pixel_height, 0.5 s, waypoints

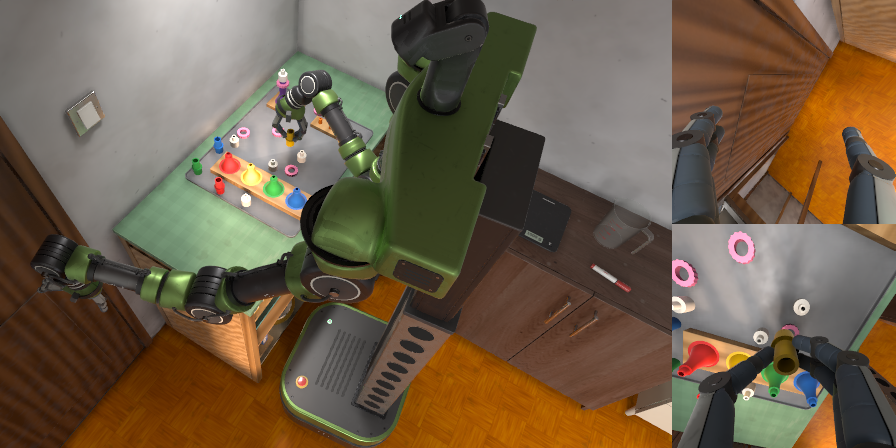R -40 1169 1082, 1 100 0, 100 0 -10, 18, tips 0 -17 146, 12 18 147, -12 17 147. L -551 1180 498, -47 88 9, 86 48 -17, 126, tips 0 75 145, 12 -74 147, -12 -74 147. Base. Camera 1325, 8 84 54, 100 -9 0

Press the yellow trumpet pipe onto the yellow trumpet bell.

R253149155500497500485t500504498i500495498m500495498 L074296145500500500500 B500500500
